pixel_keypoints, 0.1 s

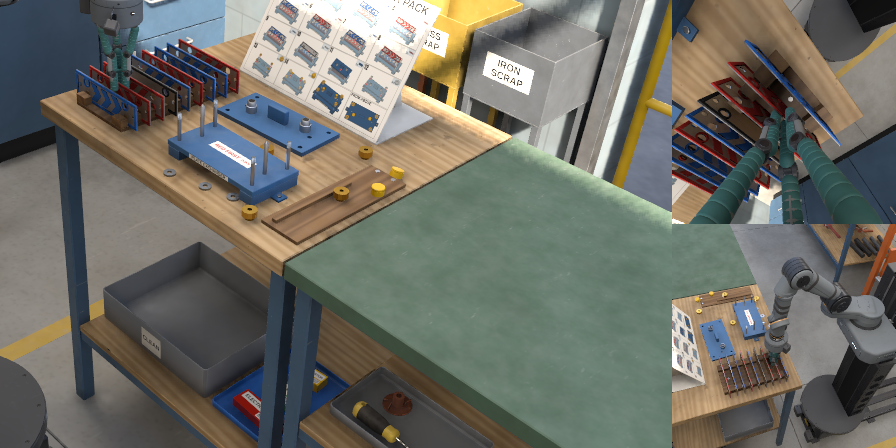R -442 -288 1914, -10 82 57, -68 36 -64, 9. Base. Camera 1812, 10 -82 -57

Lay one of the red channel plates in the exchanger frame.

R282205499288285498280289500
